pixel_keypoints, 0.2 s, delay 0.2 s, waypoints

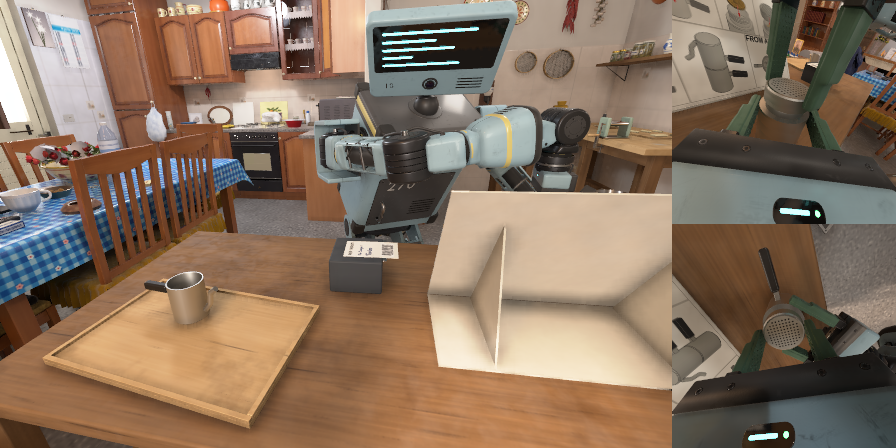R 459 -4 728, 4 93 38, 35 -36 86, 55. L 464 30 744, -87 27 -41, -48 -32 82, 63. Base. Camera 389, -3 -93 -37

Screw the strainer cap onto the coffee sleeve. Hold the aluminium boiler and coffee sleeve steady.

R713417500700503511704489489 L728496502684510495716527507 B500500500
